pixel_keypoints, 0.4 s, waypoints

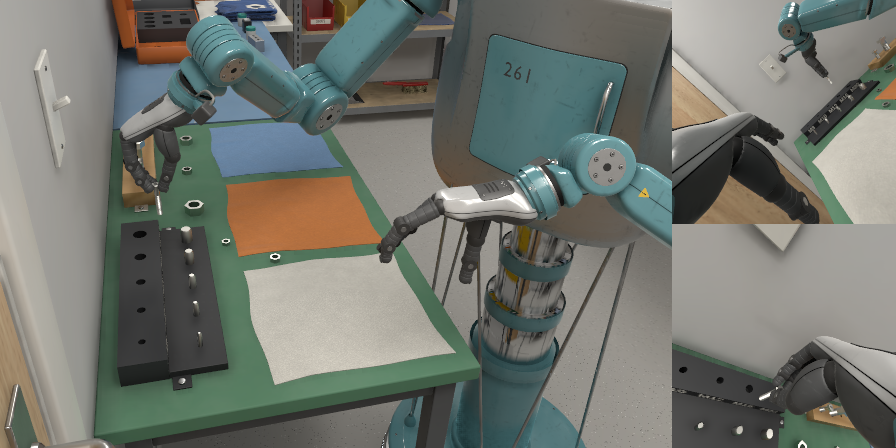R -261 -59 918, -3 85 53, -99 -10 9, 4, tips 15 36 124, 21 55 125, 4 56 126. L 112 46 775, -45 79 42, 88 30 37, 96, tips 15 12 123, 21 -106 124, 4 -106 125. Base. Camera 1430, 4 -85 -53

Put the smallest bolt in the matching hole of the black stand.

R292430361313556371298554369t502517494i499492497m501490495 L643435500
